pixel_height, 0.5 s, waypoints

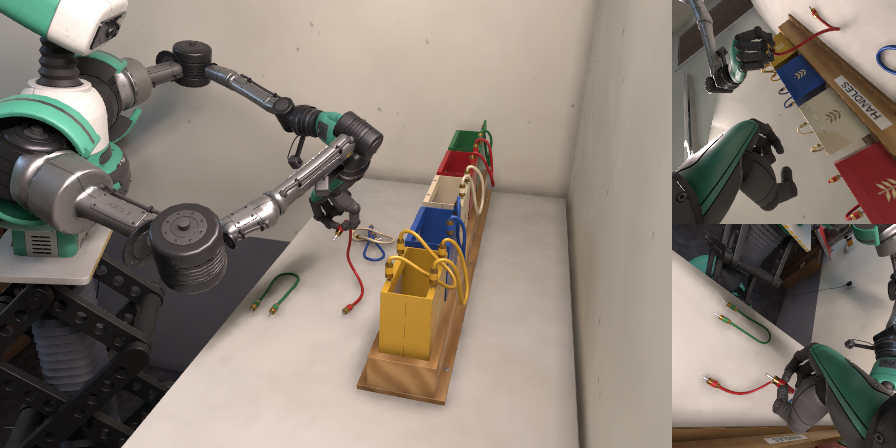R 11 502 1056, 35 92 16, -78 19 59, 0, tips 19 36 106, 19 56 108, 6 45 63, -10 42 56, -22 42 51. L 87 407 1270, 99 12 4, -4 1 100, 10, tips 17 -29 107, 18 -65 108, 6 -43 74, -10 -40 66, -21 -39 60. Base. Camera 641, 0 42 91, 100 1 0

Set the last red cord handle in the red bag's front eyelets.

R370134299545508456501t501513493i502487491m500499500r500500501l500500500 L374145234500512500499t500500500i500500500m500500500r500501499l500500500 B500500500
